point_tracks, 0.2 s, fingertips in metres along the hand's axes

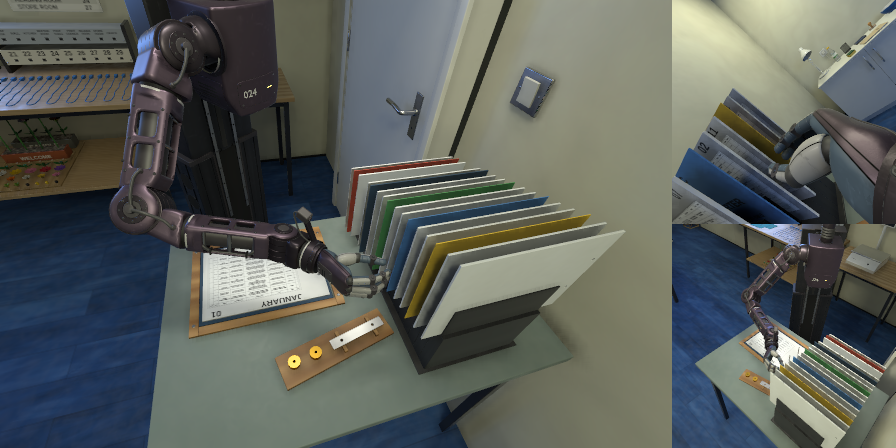R 83 80 555, 99 -9 13, 16 70 -70, 13, tips 13 26 104, 17 52 106, 4 52 106, -10 52 102, -23 55 92. Base. Camera 660, 6 -72 -70
0: (314.7, 275.0, 0.539)
1: (378.8, 260.3, 0.567)
2: (383.6, 275.0, 0.543)
3 thumb: (0.013, 0.026, 0.104)
4 index: (0.017, 0.052, 0.106)
5 middle: (0.004, 0.052, 0.106)
6 ring: (-0.010, 0.052, 0.102)
7 little: (-0.023, 0.055, 0.092)
base: (0.000, 0.000, 0.000)

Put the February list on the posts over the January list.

0: (324.0, 272.5, 0.544)
1: (387.2, 258.0, 0.571)
2: (392.4, 272.6, 0.548)
3 thumb: (0.013, 0.027, 0.105)
